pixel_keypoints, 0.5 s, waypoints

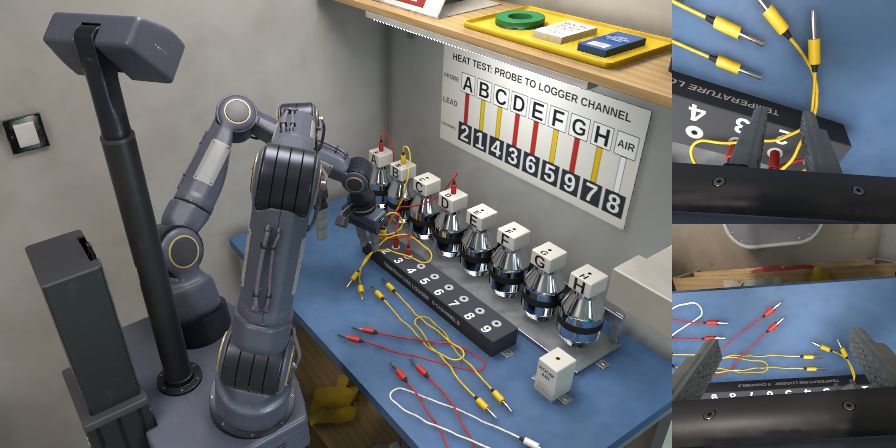R -61 -6 1291, 5 84 53, -55 -42 72, 110. L 88 52 1617, 17 75 64, -74 -33 59, 29. Base. Camera 1030, -5 -84 -54

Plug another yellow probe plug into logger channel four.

R465418500486515500454475500 L524471536509531509528540511 B500500500
